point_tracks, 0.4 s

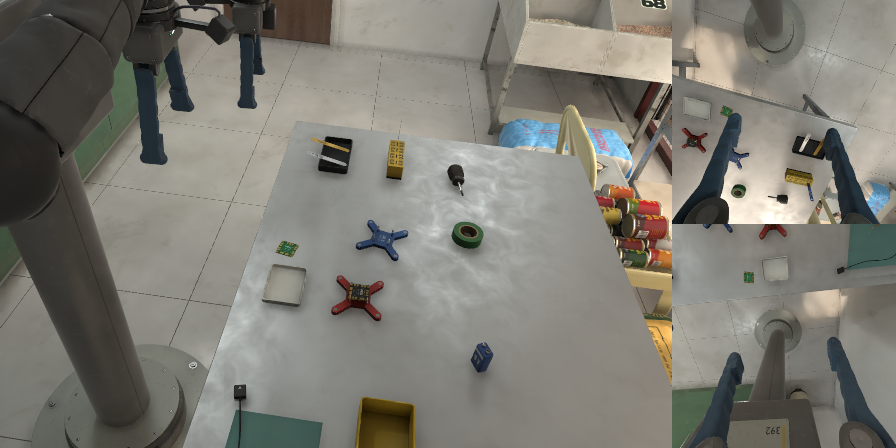R -238 -136 741, -7 74 67, -5 66 -74, 124. L -162 -268 1004, -8 74 67, 1 -67 74, 122. Camera 730, 7 -74 -67
0: (154.1, 45.0, 0.661)
1: (181.5, 102.0, 0.794)
2: (151.7, 155.8, 0.687)
10: (249.2, 21.2, 0.924)
11: (255.5, 67.1, 1.056)
12: (246.0, 101.7, 0.951)

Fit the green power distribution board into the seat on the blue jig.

0: (154.2, 45.3, 0.660)
1: (181.6, 102.2, 0.794)
2: (151.8, 156.1, 0.687)
10: (269.9, 64.7, 0.894)
11: (261.0, 117.3, 0.992)
12: (271.5, 134.9, 0.949)
